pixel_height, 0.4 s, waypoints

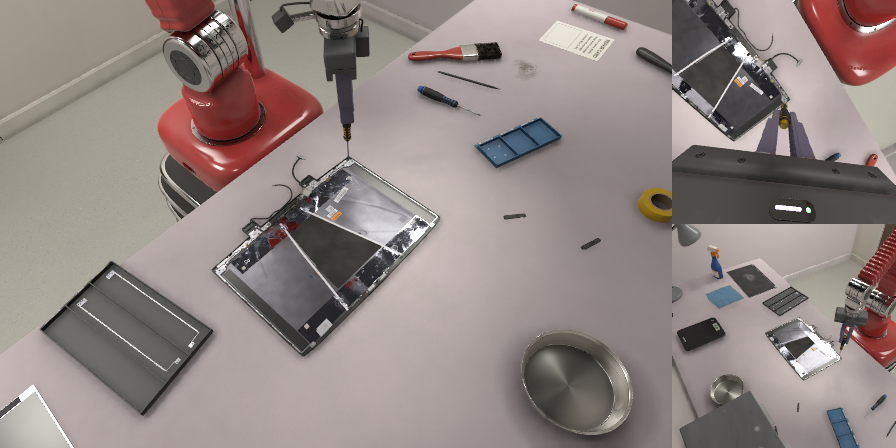R -16 578 659, 3 100 0, 1 0 100, 17. Camera 720, -5 82 58, 100 6 0

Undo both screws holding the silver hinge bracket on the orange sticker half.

R346111142500585500491
